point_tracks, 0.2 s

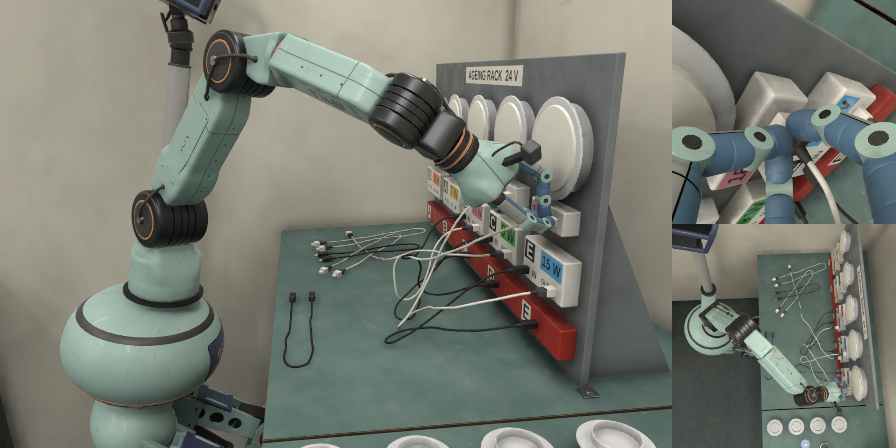R 291 -10 721, 81 53 25, -58 80 17, 2, tips 0 -3 139, 12 3 144, -12 3 144. Base. Camera 1252, -4 -96 -29
0: (479.2, 167.8, 0.691)
1: (547.3, 209.2, 0.719)
2: (537.1, 221.9, 0.723)
3: (0.000, -0.003, 0.139)
4: (0.012, 0.003, 0.144)
5: (-0.012, 0.003, 0.144)
base: (0.000, 0.000, 0.000)

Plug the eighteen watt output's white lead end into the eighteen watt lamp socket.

0: (482.7, 169.0, 0.692)
1: (551.6, 208.7, 0.720)
2: (539.0, 224.4, 0.725)
3: (0.000, 0.004, 0.135)
4: (-0.013, -0.007, 0.127)
5: (0.013, -0.007, 0.127)
